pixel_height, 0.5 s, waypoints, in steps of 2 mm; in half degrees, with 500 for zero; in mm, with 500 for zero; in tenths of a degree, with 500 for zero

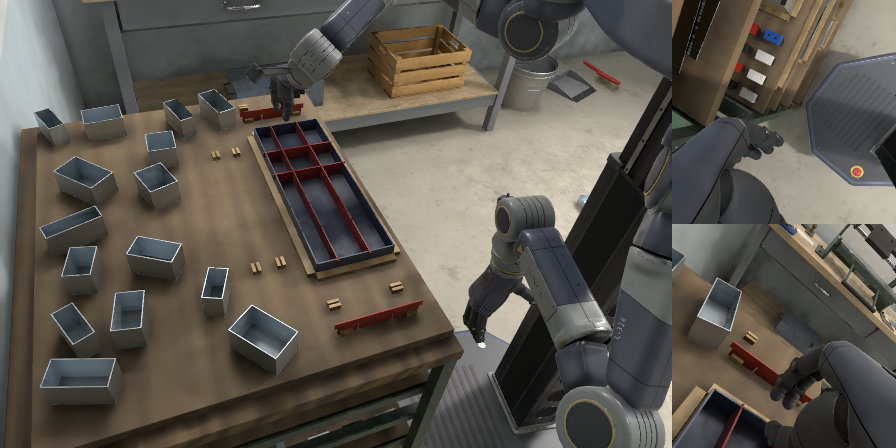R -72 613 960, -4 99 13, -37 -13 92, 18, tips 15 30 124, 24 63 125, 6 63 125, -10 41 63, -21 39 59. L 361 756 558, 63 76 -11, 77 -64 0, 96, tips 15 12 123, 21 -106 124, 4 -106 125, -13 -107 122, -28 -104 102. Base. Camera 1576, 5 70 71, 100 -6 0

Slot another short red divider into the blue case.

R271100472504502502501t500500500i500500500m500500500r500500503l500500500 L508314410500500500500 B500500500
